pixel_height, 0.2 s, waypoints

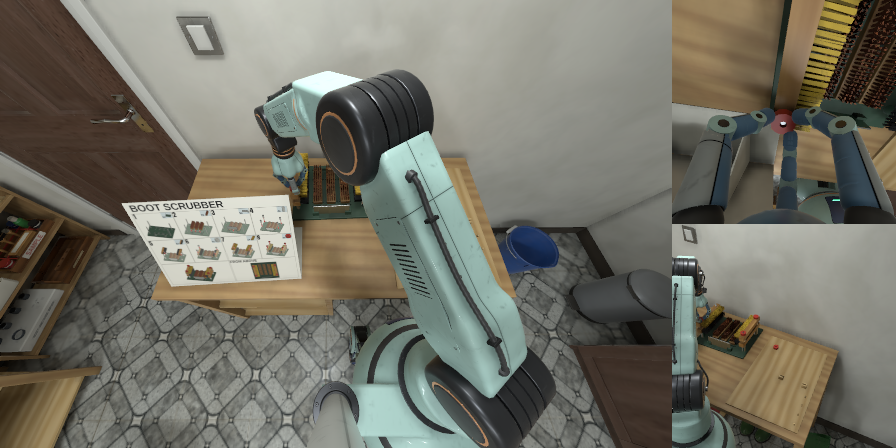R -141 597 461, 0 100 0, 96 0 -29, 24, tips 0 -20 146, 16 10 146, -12 16 146. Base. Head 0 62. Camera 741, 0 88 47, 100 0 0

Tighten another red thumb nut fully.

R292185145500500500502t500498500i504496500m498502500 B500500500 E499499
